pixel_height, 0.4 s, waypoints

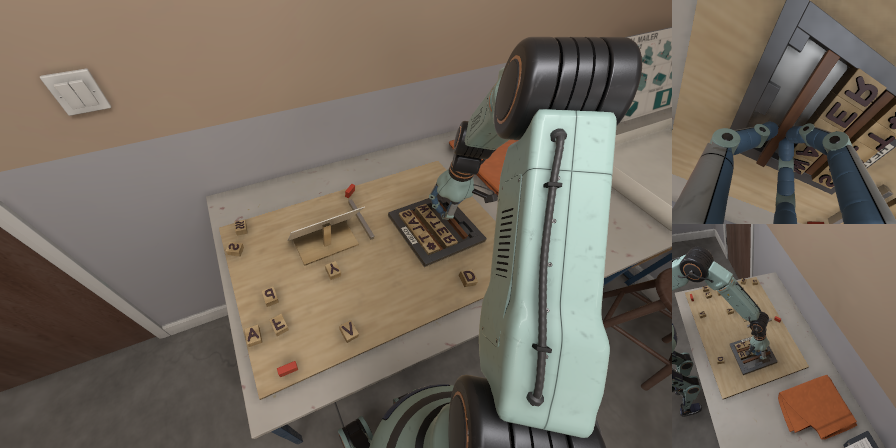R 308 662 565, 2 100 5, -91 4 -41, 8, tips 0 -16 146, 8 7 143, -7 7 144. Base. Camera 711, 0 79 62, 100 0 0

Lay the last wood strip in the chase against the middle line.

R443212041500500499492t500509496i496495497m505493496 B500500500
